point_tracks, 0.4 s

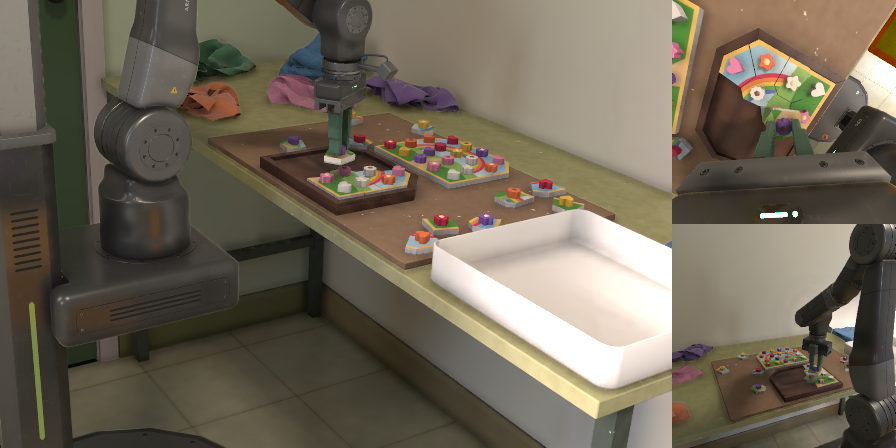R 6 -138 1742, -3 93 38, -43 33 -84, 22. Base. Camera 632, 4 -92 -38
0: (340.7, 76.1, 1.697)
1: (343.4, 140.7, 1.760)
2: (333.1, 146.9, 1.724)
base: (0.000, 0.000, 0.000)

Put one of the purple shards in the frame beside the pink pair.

0: (316.4, 80.0, 1.717)
1: (321.8, 145.6, 1.771)
2: (306.5, 148.0, 1.754)
